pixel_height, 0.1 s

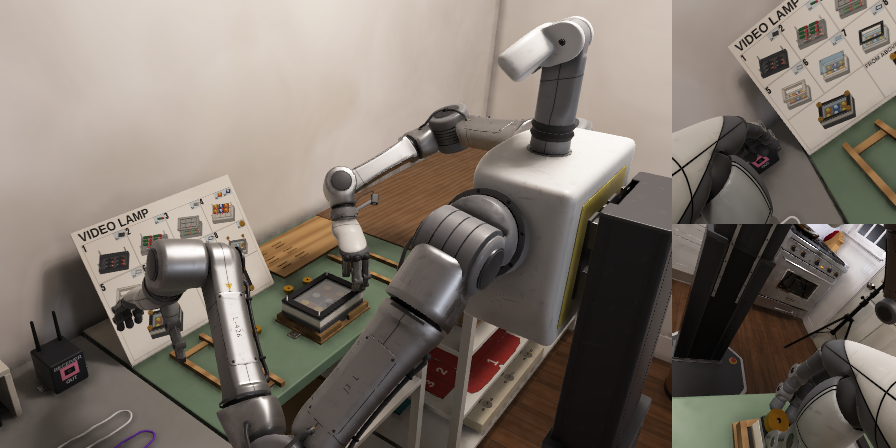R 55 753 1197, 1 100 -1, 22 -1 -97, 16, tips 16 34 134, 26 68 135, 6 66 134, -11 46 60. L -312 668 865, 0 100 0, 78 0 -63, 104, tips 7 24 126, 25 -126 126, 7 -126 127, -11 -127 123. Base. Camera 830, 0 45 89, 100 -1 0

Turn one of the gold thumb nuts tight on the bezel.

R357281077499555501485t501511497i499493498m500497499r500499501 L158338162500500500500t500499500m500501500r500500500 B500500500
